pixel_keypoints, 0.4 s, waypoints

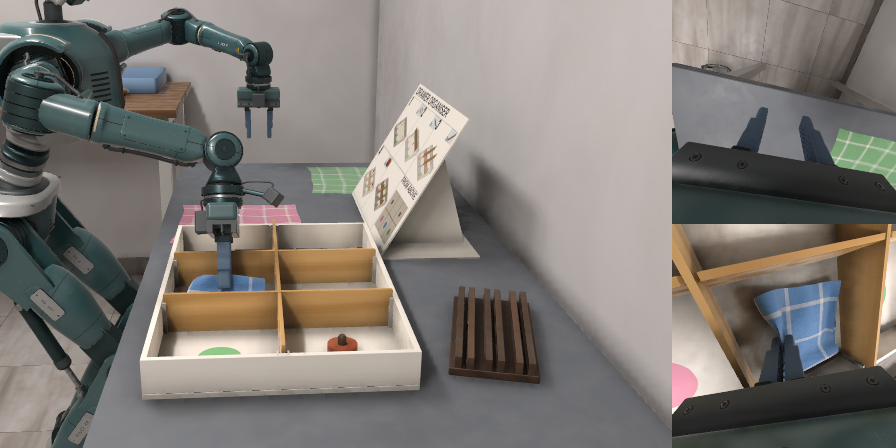R -178 91 1236, 3 100 -9, 9 -9 -99, 4. L -206 -243 2066, -2 94 33, 100 -1 10, 43. Base. Camera 1321, 2 -95 -32

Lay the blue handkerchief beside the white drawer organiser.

R387478504389589510388588497 L422297500 B500500500
